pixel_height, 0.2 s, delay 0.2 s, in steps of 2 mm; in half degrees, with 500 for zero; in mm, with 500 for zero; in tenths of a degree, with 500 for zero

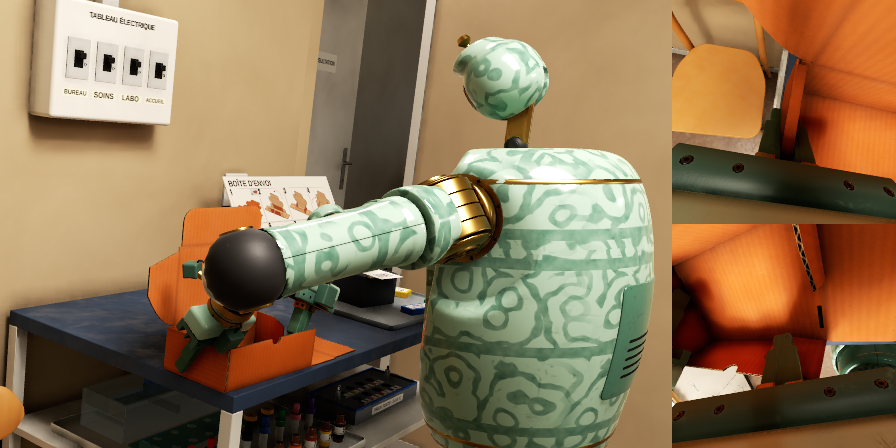R -30 394 1298, -22 93 -31, 55 38 74, 0. L -188 413 1200, -47 82 34, 59 1 80, 9. Base. Camera 1317, 2 14 99, 99 -12 0

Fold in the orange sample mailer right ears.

R294306487503499508500 L185364450501499502491 B500500500
